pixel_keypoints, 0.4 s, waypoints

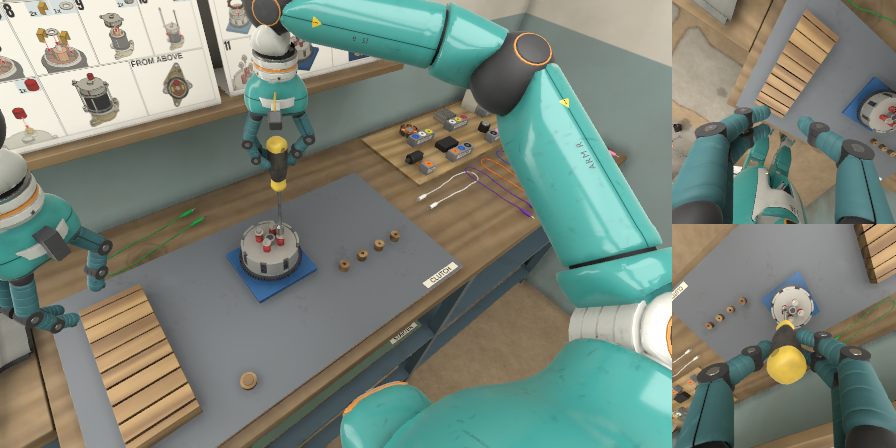R -96 -112 607, -9 66 75, -99 4 -16, 23, tips 0 -21 145, 12 21 146, -12 19 147. L -307 86 430, -9 68 73, 39 -65 66, 30, tips 0 24 145, 12 -23 147, -12 -23 147. Base. Camera 692, 9 -68 -73

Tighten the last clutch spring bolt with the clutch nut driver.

R439282476449384482433389476t500513496i500490497m500489496 L189506501258585497226629504t500500500i500501500
